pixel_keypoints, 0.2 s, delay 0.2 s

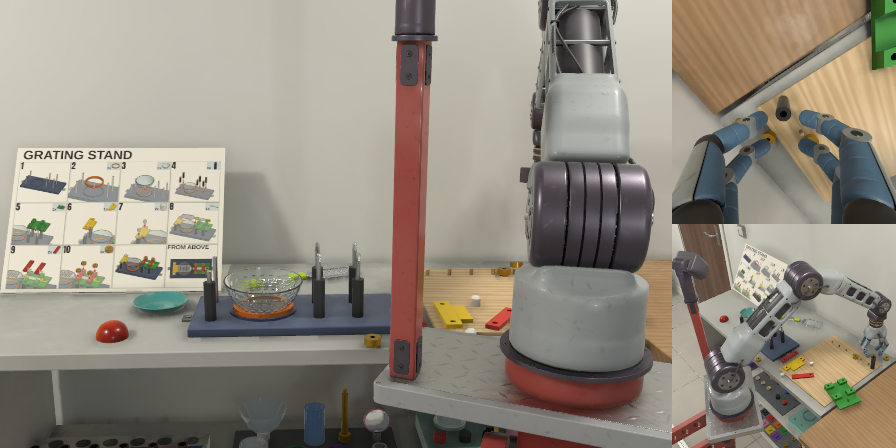R 429 19 1482, 0 98 22, -46 19 -87, 34, tips 19 -25 147, 18 25 146, -18 25 146, -18 -25 146. Base. Camera 1281, 0 -97 -22

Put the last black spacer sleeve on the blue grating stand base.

R707445504t500500500i500500500m500500500r500500500 B500500500
